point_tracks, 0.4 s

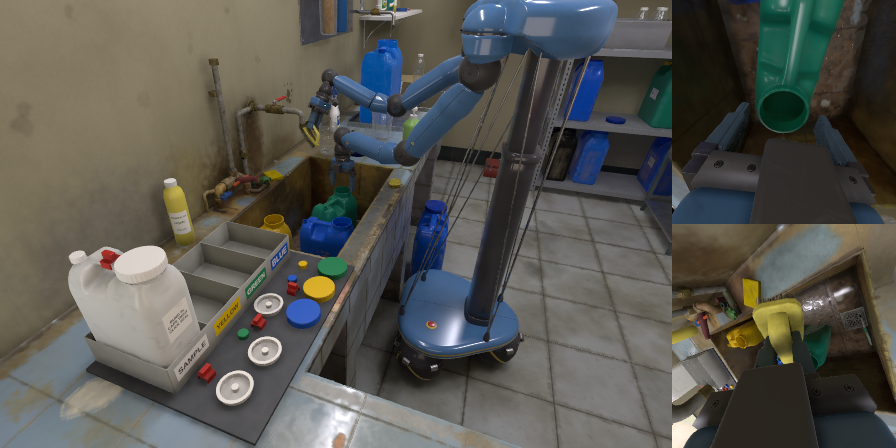R -107 -439 1683, -36 90 24, 55 0 83, 24. L 30 -170 1647, 1 85 53, -79 -32 52, 94. Base. Camera 1039, -1 -85 -53
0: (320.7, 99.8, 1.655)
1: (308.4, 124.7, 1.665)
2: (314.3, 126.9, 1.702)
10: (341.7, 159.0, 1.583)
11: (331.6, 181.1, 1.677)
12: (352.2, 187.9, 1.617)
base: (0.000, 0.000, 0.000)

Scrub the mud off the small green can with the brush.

0: (320.8, 99.7, 1.654)
1: (309.1, 124.9, 1.668)
2: (313.7, 126.6, 1.697)
10: (341.8, 166.3, 1.600)
11: (331.8, 187.8, 1.694)
12: (352.4, 194.7, 1.635)
